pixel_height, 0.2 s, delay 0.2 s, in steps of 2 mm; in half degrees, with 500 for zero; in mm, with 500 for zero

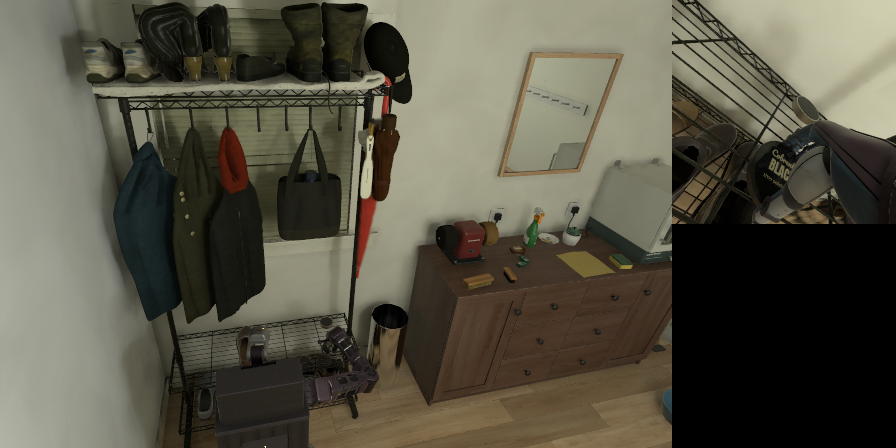R 36 1550 1449, 0 100 0, -15 0 99, 75, tips 13 -3 105, 18 84 106, 3 84 105, -10 80 102, -24 80 89. Camera 1561, 2 50 87, 100 -4 0

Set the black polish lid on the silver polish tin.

R329341019500501500485t500507501i500496501m500498501r500499500l500500500
